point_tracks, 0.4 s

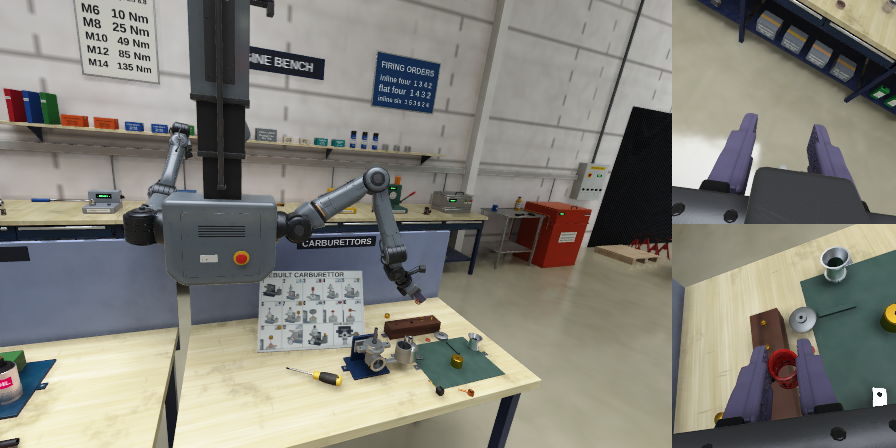R 356 307 1306, 62 61 49, 27 42 -87, 25. L -818 -352 1619, -43 42 80, 80 -23 55, 47. Base. Camera 841, 9 -96 -27
0: (404.6, 280.8, 1.247)
1: (416.5, 292.4, 1.325)
2: (421.8, 299.0, 1.287)
10: (179.7, 141.5, 1.523)
11: (185.9, 155.3, 1.638)
12: (172.1, 156.7, 1.601)
base: (0.000, 0.000, 0.000)

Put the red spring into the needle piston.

0: (405.2, 277.3, 1.212)
1: (412.9, 295.4, 1.281)
2: (412.2, 302.6, 1.250)
